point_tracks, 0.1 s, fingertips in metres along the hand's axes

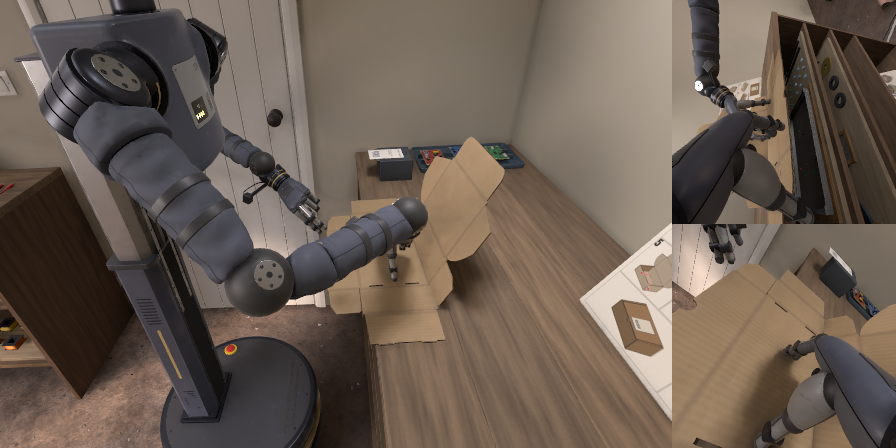R 132 84 886, 7 81 58, 0 -58 82, 96, tips 15 -13 123, 23 105 125, 6 108 125, -10 40 66, -21 39 60. L -56 -10 1040, 71 57 42, -25 -36 90, 96, tips 15 12 123, 24 -106 124, 6 -106 125, -10 -40 66, -21 -39 60. Base. Camera 1439, -5 -83 -55
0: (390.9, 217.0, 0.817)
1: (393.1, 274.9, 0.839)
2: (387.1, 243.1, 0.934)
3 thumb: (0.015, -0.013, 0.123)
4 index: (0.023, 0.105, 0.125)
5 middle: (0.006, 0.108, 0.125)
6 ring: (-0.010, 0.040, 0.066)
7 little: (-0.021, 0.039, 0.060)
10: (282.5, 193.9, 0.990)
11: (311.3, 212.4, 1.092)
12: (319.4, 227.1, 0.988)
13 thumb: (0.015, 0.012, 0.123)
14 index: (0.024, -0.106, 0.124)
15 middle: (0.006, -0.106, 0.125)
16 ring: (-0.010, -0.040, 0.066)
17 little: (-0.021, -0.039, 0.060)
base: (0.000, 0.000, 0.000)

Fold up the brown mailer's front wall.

0: (391.9, 222.6, 0.827)
1: (393.5, 278.9, 0.849)
2: (387.8, 249.4, 0.939)
3 thumb: (0.010, 0.001, 0.125)
4 index: (0.024, 0.105, 0.125)
5 middle: (0.003, 0.104, 0.126)
10: (277.6, 211.3, 0.981)
11: (310.9, 225.9, 1.078)
12: (315.9, 243.4, 0.973)
15 middle: (0.006, -0.105, 0.125)
16 ring: (-0.010, -0.041, 0.066)
